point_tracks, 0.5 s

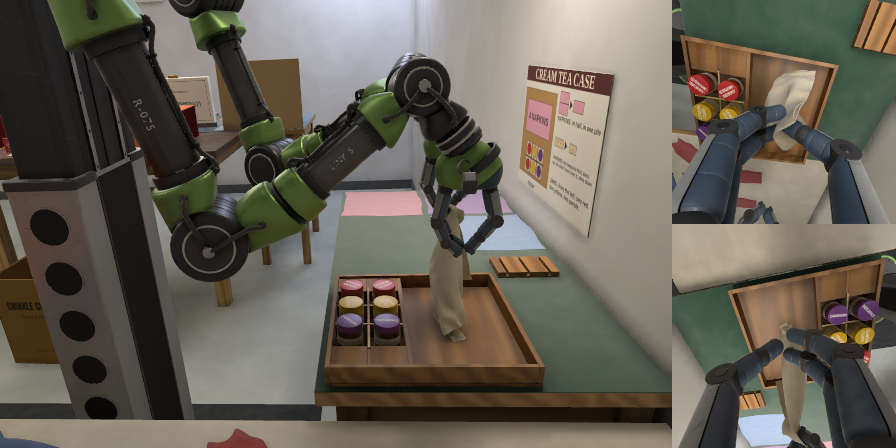R 189 29 684, 5 93 35, -99 -1 15, 0, tips 0 -9 145, 12 11 146, -12 6 146. L 204 -35 852, 4 93 36, 100 -5 1, 0, tips 0 4 141, 12 -6 144, -12 -7 145. Base. Camera 487, -5 -93 -35
0: (467.5, 163.2, 0.641)
1: (470.3, 242.9, 0.682)
2: (456.0, 242.7, 0.685)
3: (0.000, -0.009, 0.145)
4: (0.012, 0.011, 0.146)
5: (-0.012, 0.006, 0.146)
10: (449.0, 139.1, 0.809)
11: (451.5, 203.9, 0.852)
12: (440.6, 204.4, 0.851)
13: (0.000, 0.004, 0.141)
14: (0.012, -0.006, 0.144)
15: (-0.012, -0.007, 0.145)
base: (0.000, 0.000, 0.000)

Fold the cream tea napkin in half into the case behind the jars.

0: (518.3, 130.5, 0.622)
1: (517.8, 214.6, 0.663)
2: (503.3, 214.5, 0.666)
3: (0.000, -0.002, 0.143)
4: (0.012, 0.004, 0.145)
5: (-0.012, 0.001, 0.145)
10: (487.2, 112.6, 0.788)
11: (487.6, 180.4, 0.832)
12: (476.6, 180.9, 0.831)
13: (0.000, -0.009, 0.134)
14: (0.012, 0.004, 0.139)
15: (-0.012, 0.005, 0.139)
